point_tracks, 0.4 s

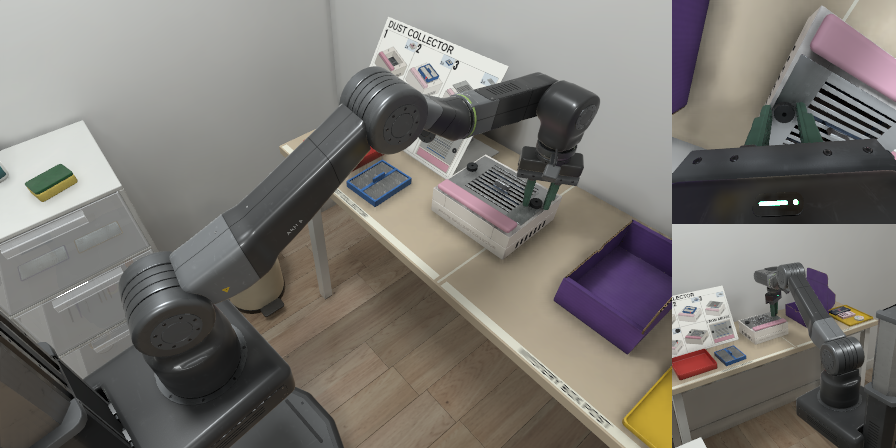R 428 -49 937, 7 69 72, -94 -19 28, 30. Camera 765, -7 -69 -72
0: (551.7, 154.9, 0.851)
1: (548.5, 202.3, 0.930)
2: (523.5, 198.2, 0.944)

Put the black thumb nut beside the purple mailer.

0: (551.8, 154.9, 0.851)
1: (543.5, 201.0, 0.934)
2: (528.3, 199.5, 0.940)
